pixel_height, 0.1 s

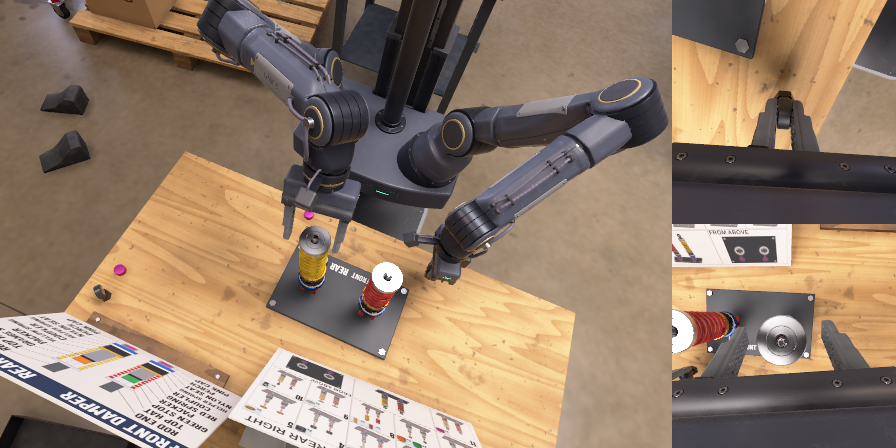R 14 640 298, -10 93 -36, -96 0 26, 74. L 290 857 329, 0 100 1, 18 -1 98, 13. Base. Camera 916, 7 89 45, 100 -8 0

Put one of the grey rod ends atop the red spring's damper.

R294229308497506501500 L433265105500485500493 B500500500
